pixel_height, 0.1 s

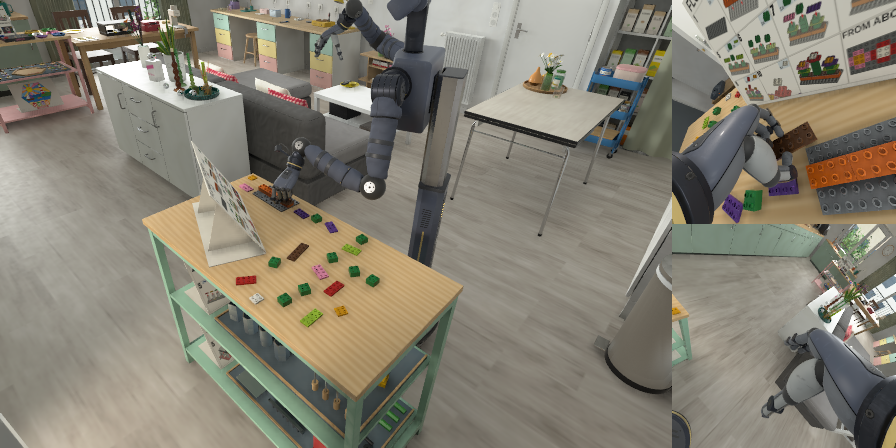R -21 429 1921, 0 100 0, -92 0 38, 96, tips 15 -12 123, 21 106 124, 4 106 125, -13 107 122, -28 104 102. L -183 838 1342, 0 100 -1, 56 1 83, 16, tips 17 -25 107, 18 -67 108, 6 -45 62, -10 -42 56, -22 -41 51. Base. Camera 893, 1 57 82, 100 -3 0

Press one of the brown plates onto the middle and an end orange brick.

R328055464 L282195053501515500485t501489495i502512494m500500500r500500500l500500500 B500500500
